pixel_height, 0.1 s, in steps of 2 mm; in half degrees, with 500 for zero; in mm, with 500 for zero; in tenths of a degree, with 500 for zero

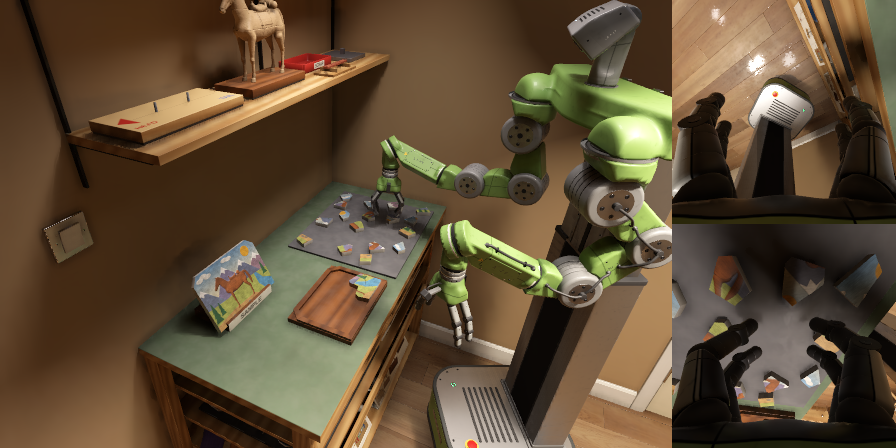R 207 797 1405, -1 100 -6, 99 0 -16, 57, tips 19 -36 147, 18 36 147, -18 36 147, -18 -36 147. L 285 771 789, 0 100 0, -50 0 86, 126, tips 18 74 147, 18 -74 147, -18 -74 147, -18 74 147. Base. Camera 1680, 1 52 85, 100 -1 0

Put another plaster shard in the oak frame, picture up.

R390203441501488500500t500499500i500500500m500501500r500499500 L441320454500500500500 B500500500
